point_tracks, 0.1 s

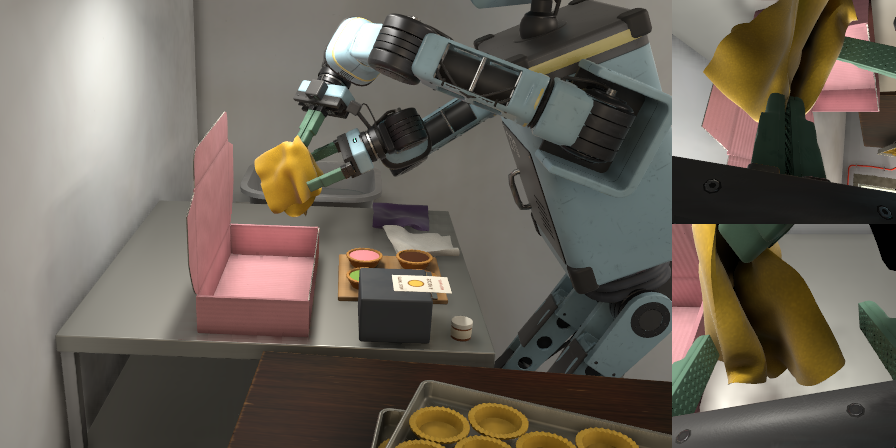R -50 -106 1541, -91 40 11, -12 -50 86, 105. L -65 -168 1507, -43 86 -27, 80 22 -55, 2. Base. Camera 580, 3 -94 -35
0: (364.5, 146.7, 1.528)
1: (313.2, 185.0, 1.487)
2: (307.6, 157.5, 1.594)
10: (328.4, 88.7, 1.539)
11: (306.8, 139.1, 1.501)
12: (298.1, 137.3, 1.513)
base: (0.000, 0.000, 0.000)

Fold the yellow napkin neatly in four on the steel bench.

0: (365.0, 148.3, 1.523)
1: (312.2, 185.5, 1.489)
2: (308.8, 158.5, 1.590)
10: (328.4, 88.7, 1.539)
11: (306.5, 139.1, 1.501)
12: (298.4, 137.4, 1.513)
